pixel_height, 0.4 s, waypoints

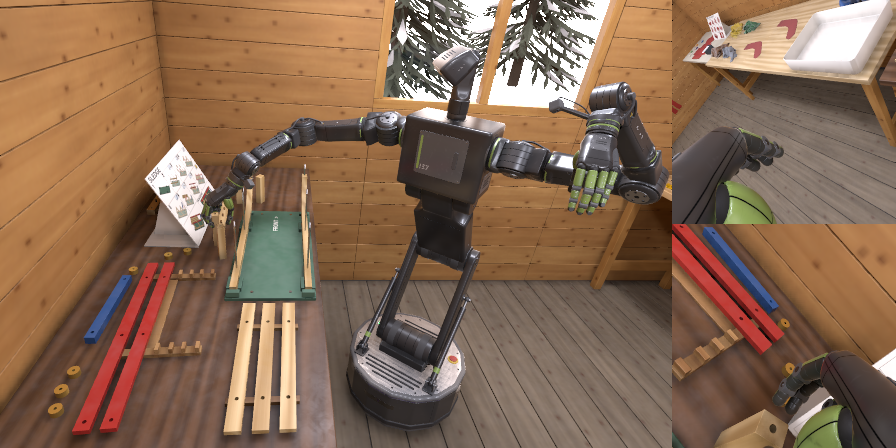R -343 691 1212, 0 100 1, -92 0 -39, 36, tips 15 21 124, 23 72 125, 6 72 125, -10 40 66, -21 39 59. L 548 343 813, 0 100 -1, 42 1 91, 96, tips 15 12 123, 21 -106 124, 4 -106 125, -13 -107 122, -28 -104 102. Base. Camera 831, 4 48 87, 100 -7 0

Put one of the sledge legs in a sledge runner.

R219228114500500500499t500500500m500500500r500500500l500500500 L573196489 B500500500
